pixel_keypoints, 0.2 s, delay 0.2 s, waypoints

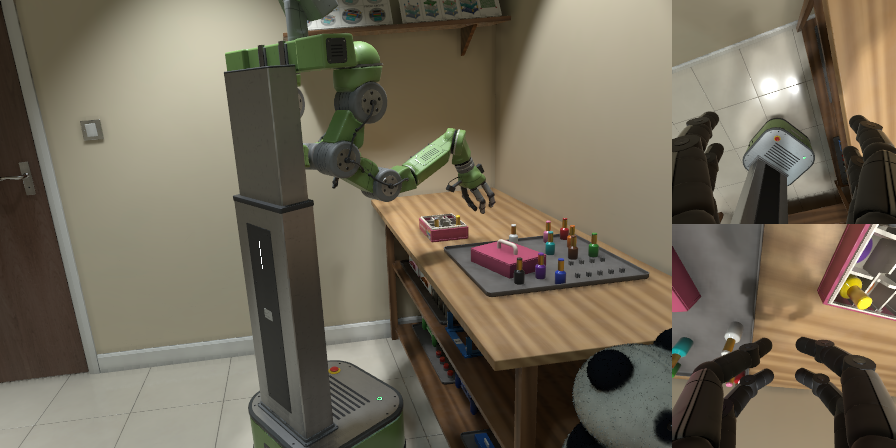R 491 -61 1724, 47 79 40, -36 -24 90, 23, tips 18 -19 147, 18 20 146, -18 19 146, -18 -19 147. L 68 -167 2153, 8 96 27, 97 -1 -24, 126, tips 18 74 147, 18 -74 147, -18 -74 147, -18 74 147. Base. Camera 581, -8 -96 -27

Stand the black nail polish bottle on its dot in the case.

R661431465680478462669472469t500500500i500500501m500499500r500500500 L513397500532438499498440500 B500500500
